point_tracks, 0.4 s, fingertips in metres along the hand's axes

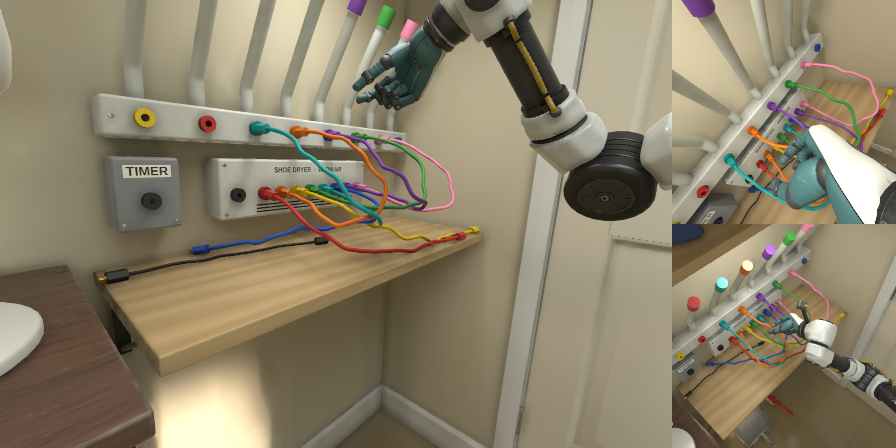R 45 -231 559, -89 45 12, 21 16 97, 12, tips 15 28 124, 15 66 126, 7 44 74, -10 40 66, -21 39 60. Base. Camera 979, 3 -98 -20
0: (424.6, 55.0, 0.545)
1: (359.9, 84.9, 0.543)
2: (362.3, 95.2, 0.574)
3 thumb: (0.015, 0.028, 0.124)
4 index: (0.015, 0.066, 0.126)
5 middle: (0.007, 0.044, 0.074)
6 ring: (-0.010, 0.040, 0.066)
7 little: (-0.021, 0.039, 0.060)
base: (0.000, 0.000, 0.000)

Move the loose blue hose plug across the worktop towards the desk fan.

0: (421.6, 68.3, 0.561)
1: (358.2, 83.3, 0.536)
2: (357.2, 95.6, 0.566)
3 thumb: (0.015, 0.029, 0.124)
4 index: (0.014, 0.066, 0.126)
7 little: (-0.021, 0.039, 0.059)
